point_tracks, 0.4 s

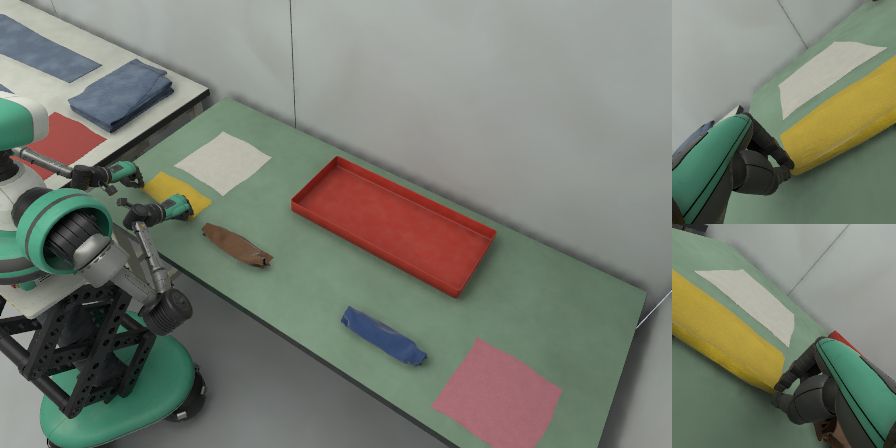R -492 -28 1662, 20 42 89, 53 -80 26, 0, tips 15 37 124, 17 51 125, 6 45 63, -10 43 56, -22 42 51. L -671 -134 1747, 19 43 88, -55 79 -27, 0, tips 9 -43 123, 17 -50 125, 6 -45 62, -10 -43 56, -22 -42 51. Base. Camera 1274, 3 -65 -76
0: (166.5, 197.4, 1.556)
1: (182.6, 216.8, 1.660)
2: (186.3, 211.9, 1.665)
3: (0.015, 0.037, 0.124)
4: (0.017, 0.051, 0.125)
5: (0.006, 0.045, 0.063)
6: (-0.010, 0.043, 0.056)
7: (-0.022, 0.042, 0.051)
10: (119.8, 165.6, 1.641)
11: (137.6, 186.4, 1.744)
12: (141.4, 181.9, 1.749)
13: (0.009, -0.043, 0.123)
14: (0.017, -0.050, 0.125)
15: (0.006, -0.045, 0.062)
16: (-0.010, -0.043, 0.056)
17: (-0.022, -0.042, 0.051)
base: (0.000, 0.000, 0.000)

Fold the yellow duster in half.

0: (166.2, 198.3, 1.556)
1: (182.3, 217.7, 1.660)
2: (186.1, 212.7, 1.666)
3: (0.020, 0.075, 0.103)
4: (0.025, 0.013, 0.102)
5: (0.006, 0.044, 0.064)
7: (-0.021, 0.041, 0.051)
10: (119.4, 166.5, 1.642)
11: (137.2, 187.2, 1.745)
12: (141.0, 182.7, 1.750)
13: (0.020, -0.079, 0.103)
14: (0.025, -0.013, 0.101)
17: (-0.021, -0.042, 0.051)
